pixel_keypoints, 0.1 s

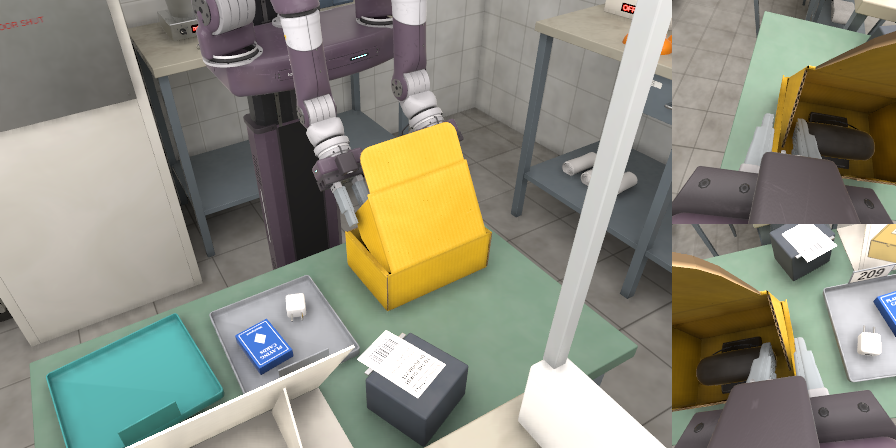R 46 -14 1015, 37 92 -12, -89 32 -32, 26. L 239 -84 1088, 38 92 -11, -89 33 -33, 26. Base. Camera 1579, -7 -79 -61

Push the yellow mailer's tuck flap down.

R499400501533480501512492501 L592357501606441501624431501 B500500500
